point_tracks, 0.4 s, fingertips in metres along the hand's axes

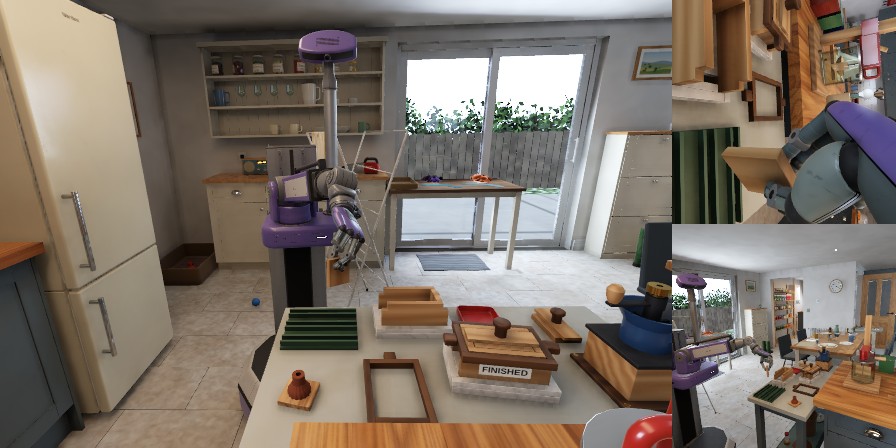R 3 95 773, -44 89 -10, 59 21 -78, 8, tips 15 34 122, 23 58 122, 6 57 122, -8 29 65, -16 31 56. Base. Camera 458, -2 -96 -28
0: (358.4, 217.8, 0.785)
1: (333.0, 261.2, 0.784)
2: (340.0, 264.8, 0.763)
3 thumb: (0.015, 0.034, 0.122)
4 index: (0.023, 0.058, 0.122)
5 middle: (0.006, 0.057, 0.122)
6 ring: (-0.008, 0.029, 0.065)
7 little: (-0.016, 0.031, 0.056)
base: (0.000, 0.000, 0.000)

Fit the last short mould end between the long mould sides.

0: (370.2, 213.3, 0.791)
1: (351.0, 259.1, 0.768)
2: (358.3, 260.9, 0.757)
3 thumb: (0.017, 0.046, 0.117)
4 index: (0.023, 0.052, 0.120)
5 middle: (0.005, 0.051, 0.120)
6 ring: (-0.008, 0.029, 0.063)
7 little: (-0.016, 0.031, 0.058)
